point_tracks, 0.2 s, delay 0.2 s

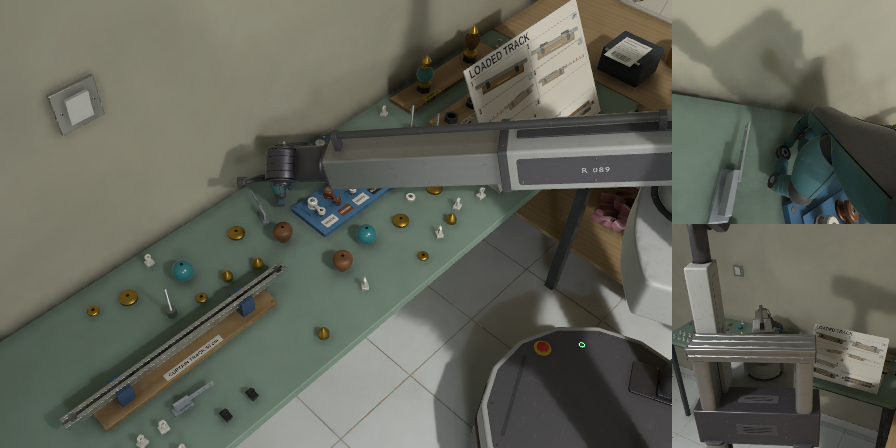R -126 -66 1670, 1 66 75, -7 -75 66, 3, tips 18 31 104, 18 65 105, 7 34 79, -8 30 72, -17 31 64. Base. Camera 1203, 0 -67 -74
0: (276.1, 156.1, 1.580)
1: (280.0, 197.9, 1.663)
2: (279.9, 190.7, 1.678)
3: (0.018, 0.031, 0.104)
4: (0.018, 0.065, 0.105)
5: (0.007, 0.034, 0.079)
6: (-0.008, 0.030, 0.072)
7: (-0.017, 0.031, 0.064)
base: (0.000, 0.000, 0.000)

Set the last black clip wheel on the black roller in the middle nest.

0: (282.2, 146.2, 1.565)
1: (285.8, 188.6, 1.648)
2: (285.6, 182.0, 1.662)
3: (0.018, 0.032, 0.103)
4: (0.018, 0.062, 0.104)
5: (0.007, 0.034, 0.081)
6: (-0.009, 0.030, 0.072)
7: (-0.017, 0.032, 0.066)
